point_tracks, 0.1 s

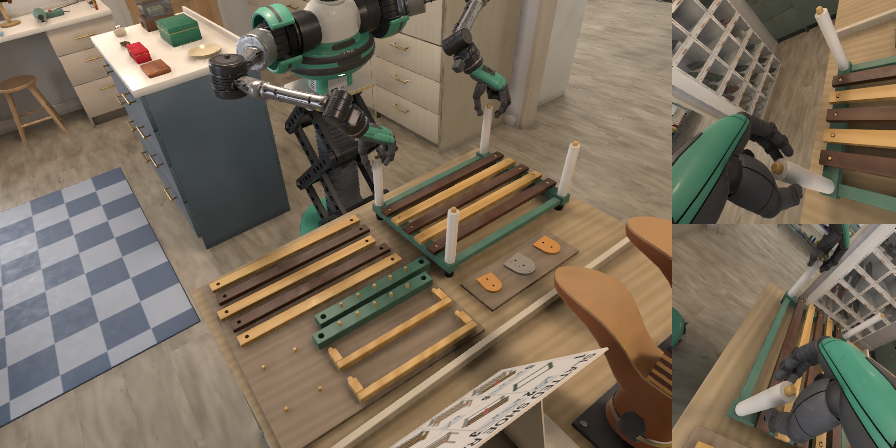R 106 -160 1176, 9 75 65, 87 -38 31, 32, tips 15 23 124, 23 70 126, 7 70 125, -10 40 66, -21 39 60. L 445 -326 1314, 11 75 65, -94 -13 31, 32, tips 15 -23 125, 23 -70 125, 6 -70 125, -10 -40 66, -21 -39 60. Base. Camera 839, -11 -76 -65
0: (374.0, 119.9, 1.097)
1: (367.3, 164.8, 1.168)
2: (384.2, 158.1, 1.184)
3: (0.015, 0.023, 0.124)
4: (0.023, 0.070, 0.126)
5: (0.007, 0.070, 0.125)
6: (-0.010, 0.040, 0.066)
7: (-0.021, 0.039, 0.060)
10: (492.6, 70.8, 1.237)
11: (478.6, 110.5, 1.322)
12: (497.3, 111.4, 1.306)
13: (0.015, -0.023, 0.125)
14: (0.023, -0.070, 0.125)
15: (0.006, -0.070, 0.125)
16: (-0.010, -0.040, 0.066)
17: (-0.021, -0.039, 0.060)
base: (0.000, 0.000, 0.000)

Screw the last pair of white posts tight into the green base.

0: (373.9, 119.7, 1.097)
1: (370.3, 166.3, 1.160)
2: (381.3, 156.4, 1.190)
6: (-0.010, 0.040, 0.065)
10: (492.9, 70.8, 1.235)
11: (479.2, 112.1, 1.314)
12: (496.8, 109.4, 1.314)
14: (0.023, -0.071, 0.125)
16: (-0.010, -0.040, 0.065)
